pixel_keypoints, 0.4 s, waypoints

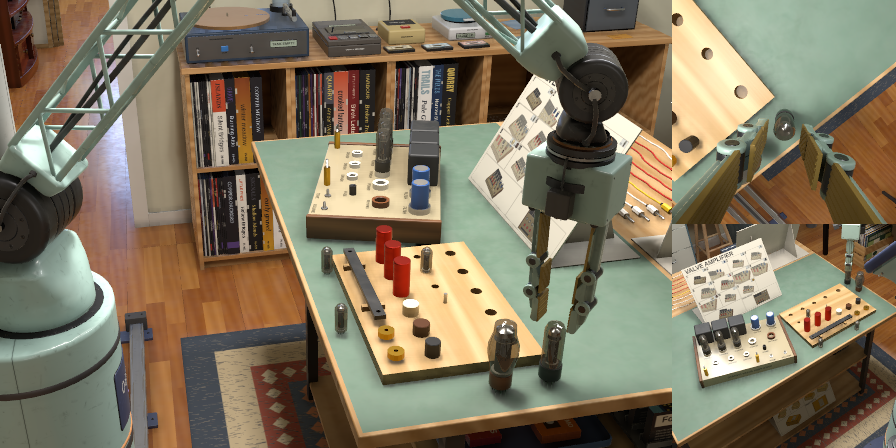R 321 122 1266, -1 89 45, 81 27 -52, 43. Camera 809, 0 -89 -45

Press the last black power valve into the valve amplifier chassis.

R726560518696655517736676517
